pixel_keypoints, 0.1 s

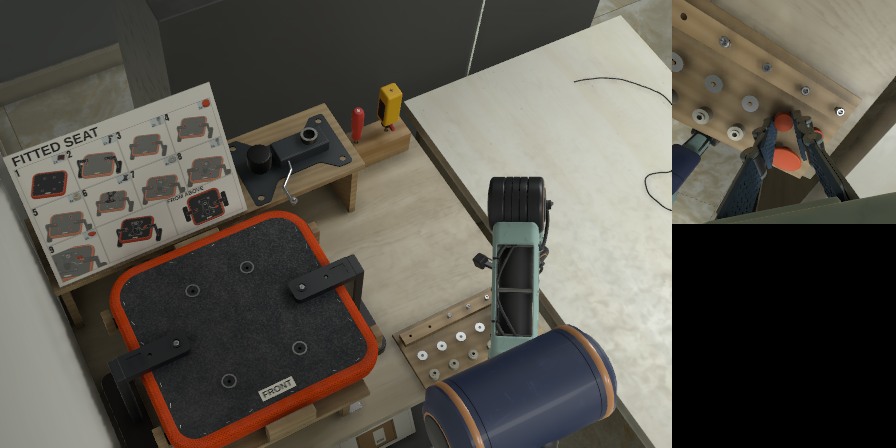R 368 203 2052, -3 54 84, 28 -80 52, 24. Base. Camera 1865, 3 -54 -84

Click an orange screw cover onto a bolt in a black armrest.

R672585486661633487663615485 B500500500
